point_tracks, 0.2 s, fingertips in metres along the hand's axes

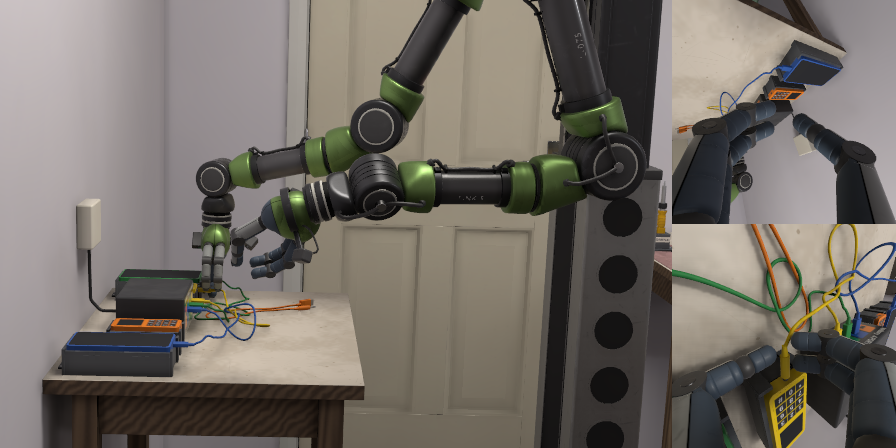R -242 136 2023, -1 87 -49, 8 -49 -87, 13, tips 0 -16 130, 12 15 131, -12 14 130. L -132 57 1577, -60 59 53, -78 -31 -54, 17, tips 0 17 146, 12 -16 147, -12 -17 147. Base. Camera 1347, 3 -98 -17
0: (214.7, 238.7, 2.082)
1: (211.1, 296.4, 2.037)
2: (210.7, 289.1, 2.009)
3 thumb: (0.000, -0.016, 0.130)
4 index: (0.012, 0.015, 0.131)
5 middle: (-0.012, 0.014, 0.130)
10: (293.9, 213.4, 1.513)
11: (237.9, 257.2, 1.567)
12: (258.0, 264.3, 1.587)
13 thumb: (0.000, 0.017, 0.146)
14 index: (0.012, -0.016, 0.147)
15 middle: (-0.012, -0.017, 0.147)
base: (0.000, 0.000, 0.000)

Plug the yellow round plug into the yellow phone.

0: (214.8, 238.8, 2.082)
1: (211.2, 296.4, 2.037)
2: (210.8, 289.2, 2.009)
4 index: (0.012, 0.014, 0.131)
5 middle: (-0.012, 0.015, 0.130)
10: (293.7, 213.5, 1.513)
11: (237.9, 257.3, 1.567)
12: (257.8, 264.3, 1.587)
13 thumb: (0.000, 0.018, 0.145)
14 index: (0.012, -0.017, 0.147)
